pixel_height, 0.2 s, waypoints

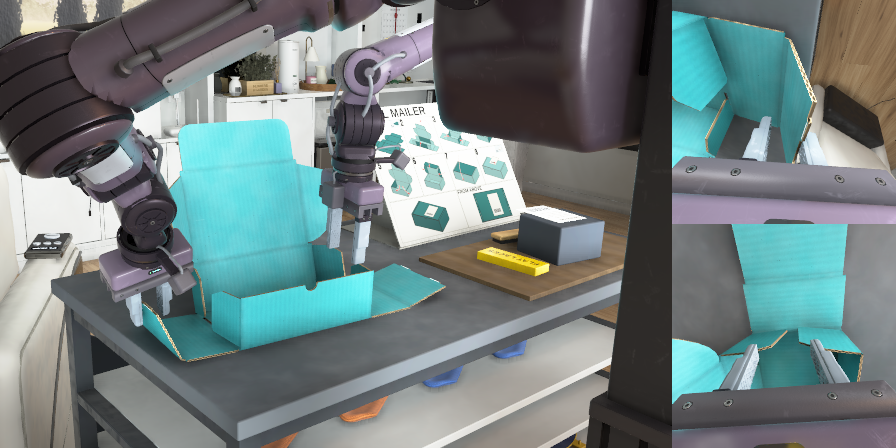R 24 372 1183, -6 99 8, 56 10 -82, 60. L -248 408 990, -11 87 48, -81 20 -55, 29. Base. Camera 462, 1 27 96, 100 -2 0

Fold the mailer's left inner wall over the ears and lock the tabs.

R345250086499500500501 L149310053500500500471 B500500500
